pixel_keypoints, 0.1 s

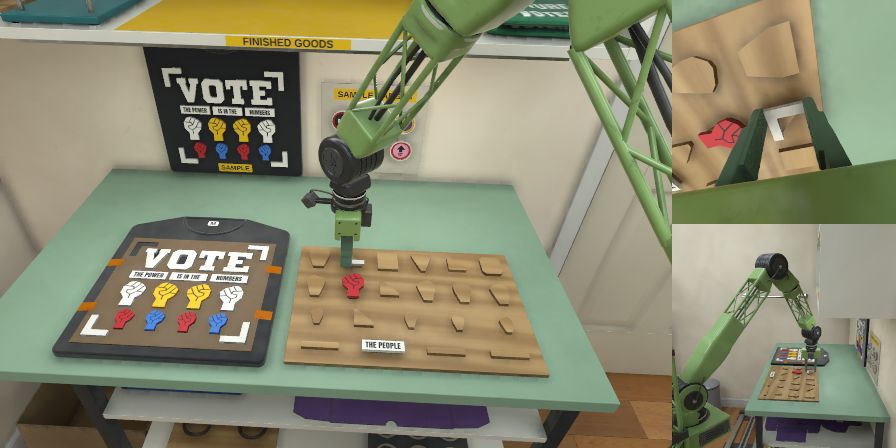R 22 69 944, -2 80 61, 5 -60 79, 43. Base. Camera 648, 2 -80 -61

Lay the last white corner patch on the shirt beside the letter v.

R510470491508555495509528490 B500500500
